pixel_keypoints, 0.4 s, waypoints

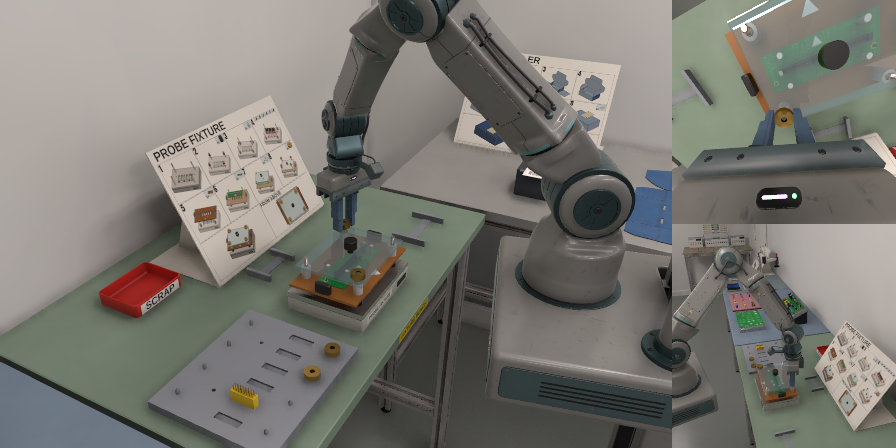R 16 -4 1276, 0 88 48, -70 34 -62, 25. Base. Camera 725, 0 -88 -48

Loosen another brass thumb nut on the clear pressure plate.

R507416500507489502507502498 B500500500
